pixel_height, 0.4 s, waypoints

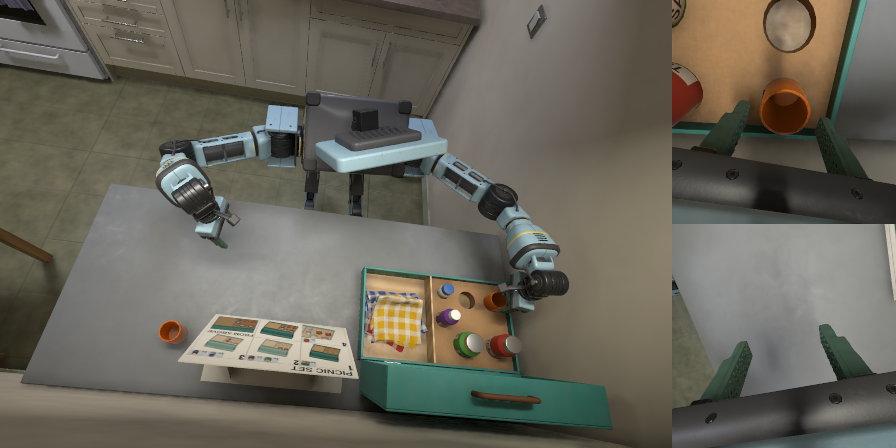R -203 927 395, 24 97 -3, -14 1 -99, 72. L 689 992 239, 0 100 1, 23 -1 97, 70. Base. Camera 1111, 12 90 43, 99 -13 0

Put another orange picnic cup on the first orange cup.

L465281145499493500500 B500500500
